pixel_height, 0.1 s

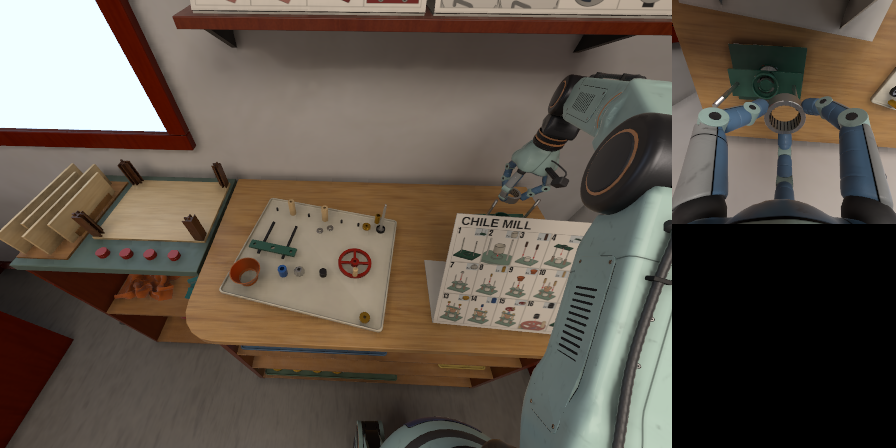R 470 493 513, 0 100 1, -89 0 45, 42, tips 0 -28 146, 26 16 147, -24 15 146. Base. Camera 701, 0 77 63, 100 0 0

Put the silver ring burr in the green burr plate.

R518197182500498499485t500513495i484490493m517491493 B500500500
